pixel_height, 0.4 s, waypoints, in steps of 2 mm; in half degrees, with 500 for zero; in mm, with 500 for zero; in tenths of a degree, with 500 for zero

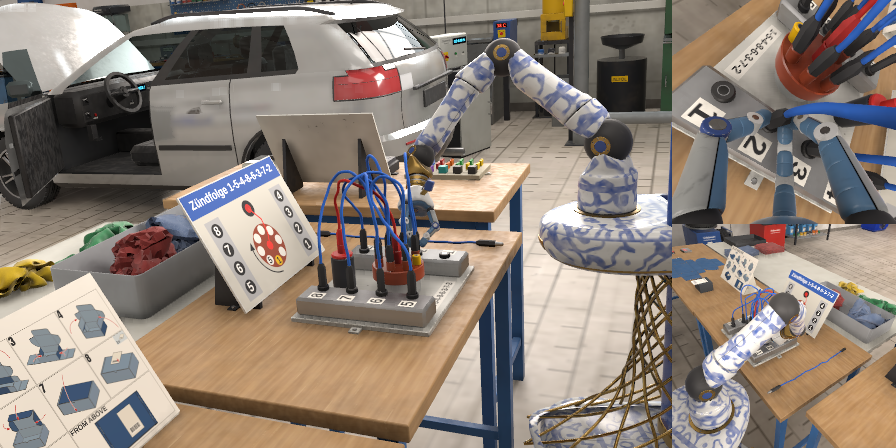R 134 588 1680, -20 69 -70, -96 -1 27, 7, tips 0 -24 145, 8 2 147, -2 3 145. Base. Camera 1496, -3 30 95, 100 9 0

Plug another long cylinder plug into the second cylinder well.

R411239456501500500505t500497500i503501500m497501500 B500500500
